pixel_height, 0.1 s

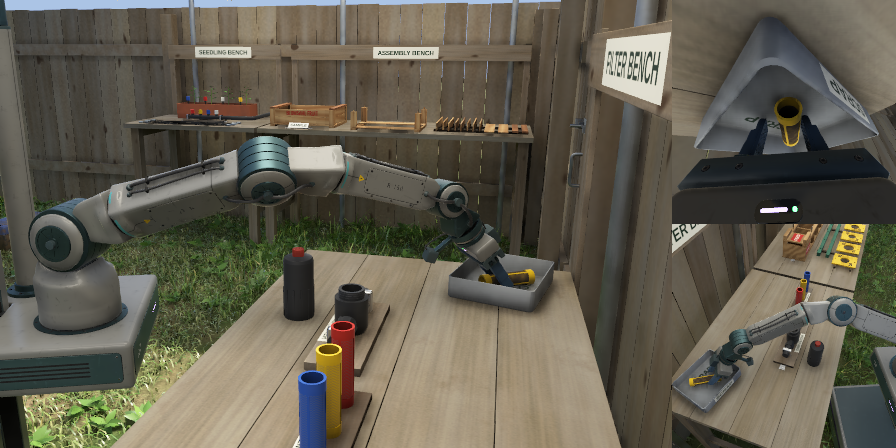R 336 451 1198, 57 80 20, -29 -3 96, 48. Camera 479, 0 27 96, 100 0 0

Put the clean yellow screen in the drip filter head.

R496259069499499500500
